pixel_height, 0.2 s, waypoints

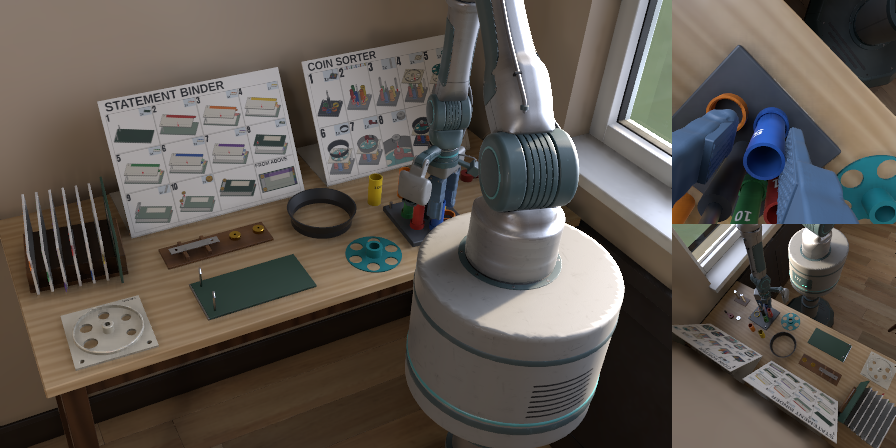R 248 1010 1427, 0 100 0, -60 0 -80, 38. Base. Camera 1076, 2 59 81, 100 -3 0

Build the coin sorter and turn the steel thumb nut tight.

R434210069 B500500500
